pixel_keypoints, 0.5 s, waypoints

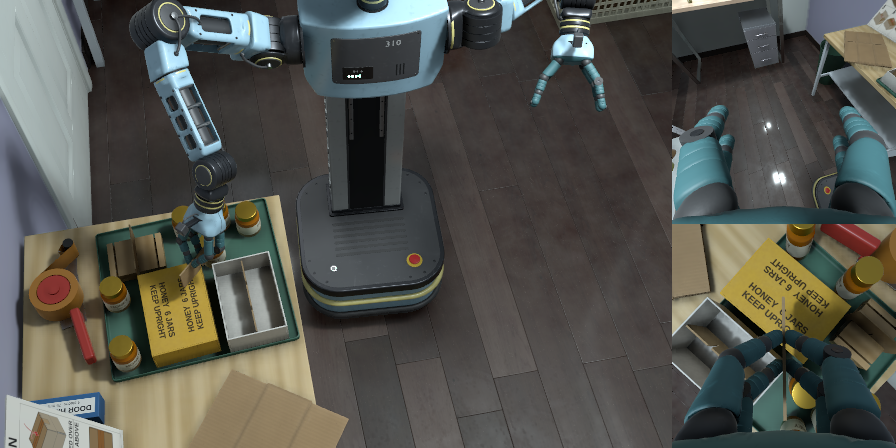R -294 70 1901, -24 80 55, -83 -46 31, 0, tips 19 -7 130, 19 7 131, -19 7 131, -19 -7 131. L 473 -249 1824, -9 100 3, -99 -9 14, 112, tips 19 66 131, 19 -66 131, -19 -66 131, -19 66 131. Base. Camera 2547, -3 -55 -84

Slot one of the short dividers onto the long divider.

R428543470409601477405585481t500509496i500486493m500486493r500515492 L734229500696314500762320500 B500500500
